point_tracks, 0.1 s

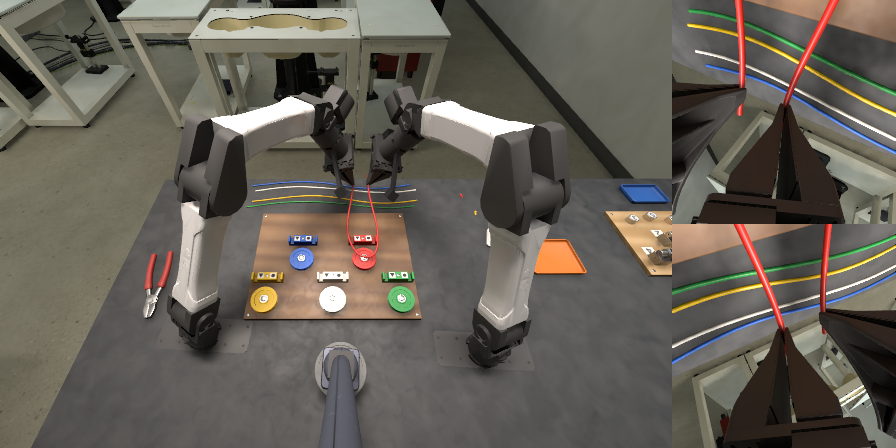R 92 -114 751, -43 26 86, -90 -13 -41, 3. L 42 -115 753, 42 31 86, -91 15 39, 3. Camera 636, 0 -59 -81
0: (396.2, 160.7, 0.648)
1: (372.5, 181.7, 0.756)
2: (365.1, 180.1, 0.747)
10: (331.7, 158.6, 0.651)
11: (346.6, 181.7, 0.758)
12: (354.5, 180.0, 0.749)

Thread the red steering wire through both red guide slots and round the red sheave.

0: (396.1, 159.6, 0.648)
1: (371.6, 180.5, 0.756)
2: (365.4, 179.1, 0.747)
10: (331.8, 157.0, 0.652)
11: (347.5, 180.0, 0.758)
12: (354.4, 178.4, 0.750)
